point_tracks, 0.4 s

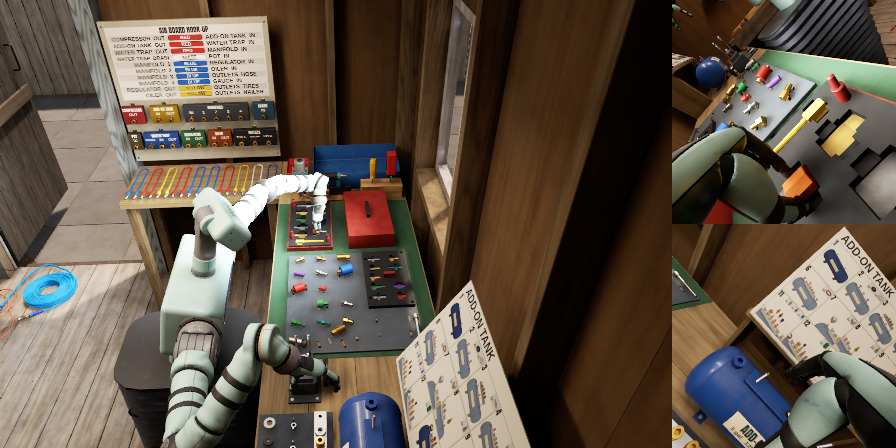R -51 372 1169, 2 80 60, 100 -5 3, 81, tips 13 -10 103, 18 89 104, 3 90 105. L -79 27 2165, 2 79 62, -4 -62 79, 15, tips 13 -20 104, 13 -56 106, 6 -38 53. Base. Camera 1359, -2 -80 -60
0: (310.0, 351.5, 1.097)
1: (290.6, 386.8, 1.168)
2: (334.6, 384.1, 1.171)
3: (0.013, -0.010, 0.103)
4: (0.018, 0.089, 0.104)
5: (0.003, 0.090, 0.105)
10: (315.2, 206.6, 2.091)
11: (316.3, 226.9, 2.179)
12: (316.3, 232.0, 2.151)
13: (0.013, -0.020, 0.104)
14: (0.013, -0.056, 0.106)
15: (0.006, -0.038, 0.053)
base: (0.000, 0.000, 0.000)

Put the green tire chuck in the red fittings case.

0: (309.9, 351.6, 1.097)
1: (290.6, 386.7, 1.168)
2: (334.5, 384.1, 1.171)
10: (315.0, 200.3, 2.050)
11: (316.1, 219.9, 2.146)
12: (316.2, 227.8, 2.104)
13: (0.013, -0.008, 0.104)
14: (0.013, -0.071, 0.106)
15: (0.006, -0.037, 0.059)
